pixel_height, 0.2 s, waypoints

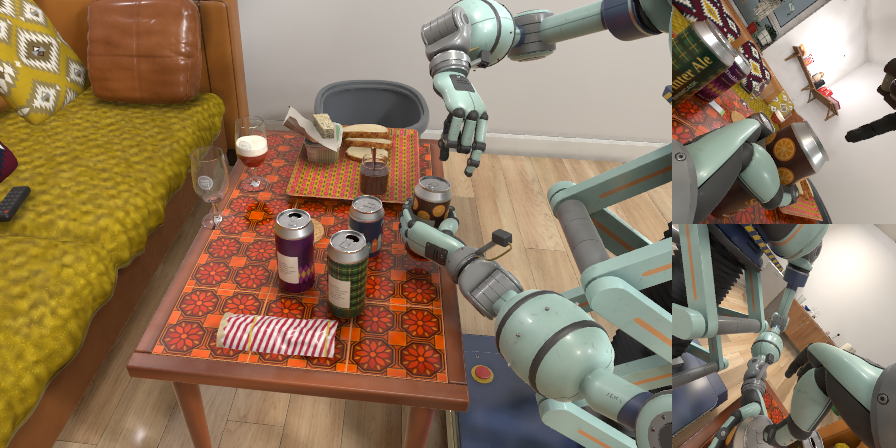R 199 407 717, -13 95 -27, 25 -24 -94, 49, tips 15 3 123, 15 91 125, 6 44 74, -10 40 66. L 177 526 763, 16 -2 99, 99 -1 -16, 32, tips 16 -22 124, 21 -74 124, 4 -64 124, -13 -72 121. Camera 641, 1 60 80, 100 -1 0

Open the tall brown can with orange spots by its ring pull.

R456159239500504500499t500499501i500500500r500500501 L428206116500499500484t500487497i500504500m500505498r499501500
